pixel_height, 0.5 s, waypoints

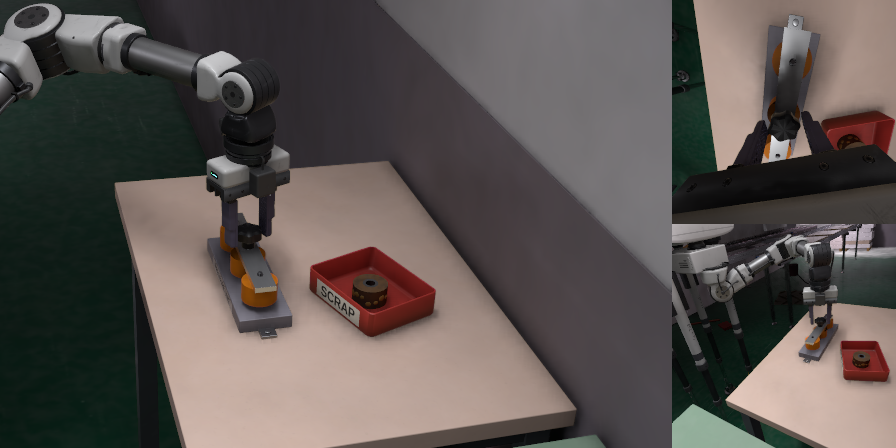R -83 790 1409, 1 100 0, 79 -1 61, 48. Camera 882, 3 48 88, 100 -5 0

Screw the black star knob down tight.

R247231092500501500481
